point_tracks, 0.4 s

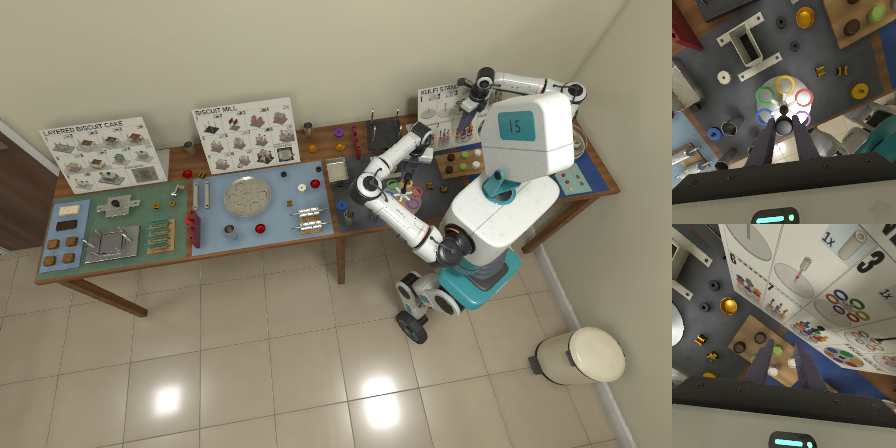R 567 -434 1566, 2 45 89, 76 -59 28, 38. L 289 -191 1424, 2 45 90, 99 13 -8, 30. Base. Camera 2175, -2 -45 -89
0: (472.2, 104.6, 1.459)
1: (458.9, 128.3, 1.558)
2: (467.5, 121.6, 1.574)
10: (412.0, 157.4, 1.316)
11: (413.0, 176.4, 1.422)
12: (400.5, 174.9, 1.426)
base: (0.000, 0.000, 0.000)

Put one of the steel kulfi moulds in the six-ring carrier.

0: (472.0, 104.5, 1.459)
1: (458.7, 128.2, 1.558)
2: (467.3, 121.5, 1.574)
10: (411.7, 158.5, 1.323)
11: (407.8, 178.6, 1.426)
12: (405.0, 175.0, 1.434)
